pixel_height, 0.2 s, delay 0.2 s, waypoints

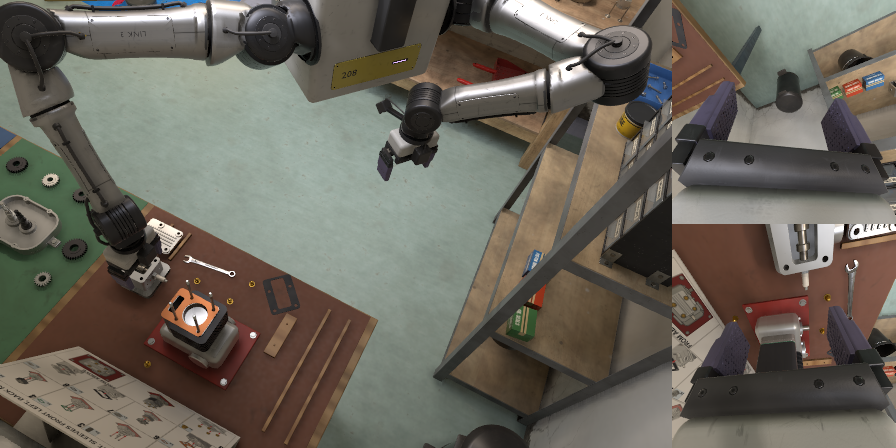R -308 991 503, 0 100 0, 42 0 91, 86. L 250 845 709, 0 100 0, 90 0 44, 94. Base. Camera 1164, 10 84 54, 99 -12 0

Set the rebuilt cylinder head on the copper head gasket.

R119247123499503500500 L403164319500500500500 B500500500
